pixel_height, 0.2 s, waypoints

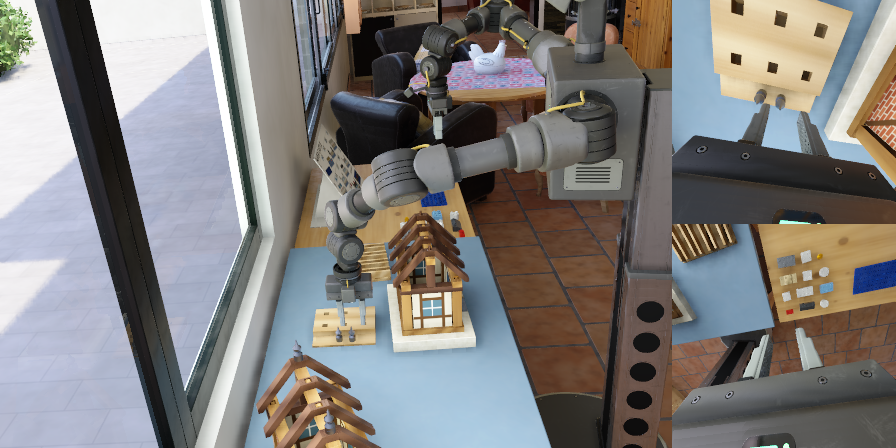R 258 642 1978, 0 100 0, 1 0 100, 34. L -46 910 1378, 0 100 0, 100 0 -6, 39. Base. Camera 978, -4 42 91, 100 10 0

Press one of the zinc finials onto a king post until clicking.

R437132336 L353327045500500501500 B500500500
